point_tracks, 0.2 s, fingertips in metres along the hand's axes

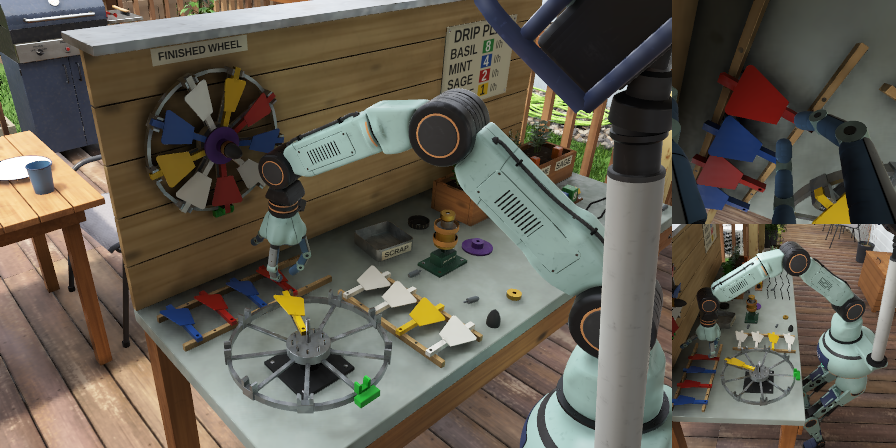R -114 98 1248, -6 83 55, 64 45 -62, 84, tips 0 -108 131, 18 10 146, -18 10 146. Base. Camera 1607, 0 -87 -49
0: (282.2, 222.0, 1.182)
1: (268.0, 256.9, 1.280)
2: (296.1, 281.2, 1.215)
3 thumb: (0.000, -0.108, 0.131)
4 index: (0.018, 0.010, 0.146)
5 middle: (-0.018, 0.010, 0.146)
base: (0.000, 0.000, 0.000)

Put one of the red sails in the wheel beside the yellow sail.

0: (282.7, 224.1, 1.188)
1: (267.9, 258.1, 1.286)
2: (296.0, 282.9, 1.222)
3 thumb: (0.000, -0.107, 0.131)
4 index: (0.019, 0.010, 0.146)
5 middle: (-0.019, 0.010, 0.146)
